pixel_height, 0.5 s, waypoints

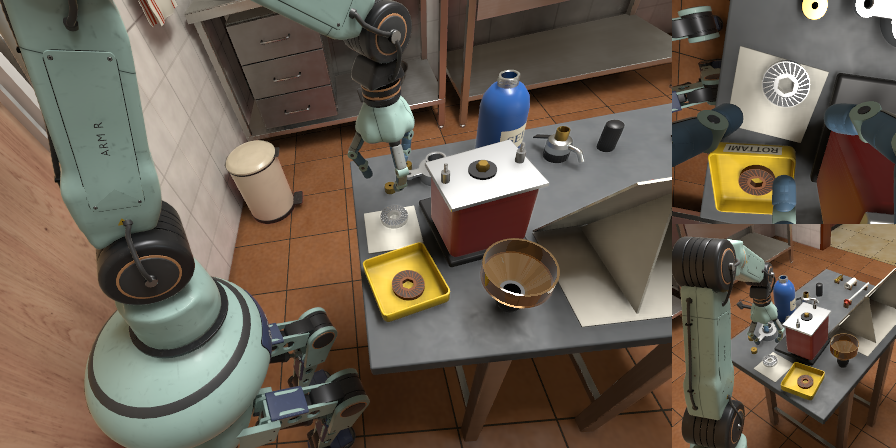R 11 447 516, -1 100 -1, 98 1 -21, 61, tips 0 -39 147, 33 19 146, -33 19 147. Base. Camera 583, -15 73 66, 98 20 0

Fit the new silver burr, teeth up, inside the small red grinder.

R392206040500500500499t500498500i502501500m499501500
